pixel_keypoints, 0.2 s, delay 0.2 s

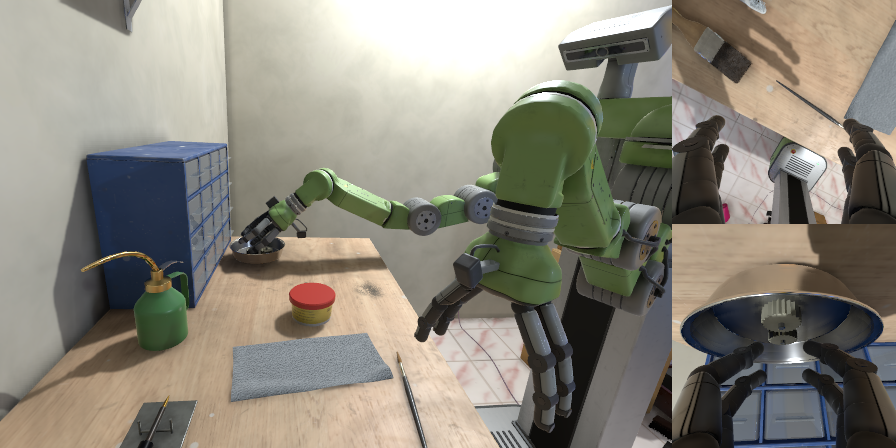R -239 46 926, -79 61 6, 15 29 -95, 43, tips 18 -29 147, 18 29 147, -18 29 147, -18 -29 146. L 166 156 379, -13 96 24, -56 -27 78, 126, tips 18 74 147, 18 -74 147, -18 -74 147, -18 74 147. Camera 376, 5 -96 -29

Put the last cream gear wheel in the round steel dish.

R451450481418485486416495476t500499500i500500500m500500500r500500500
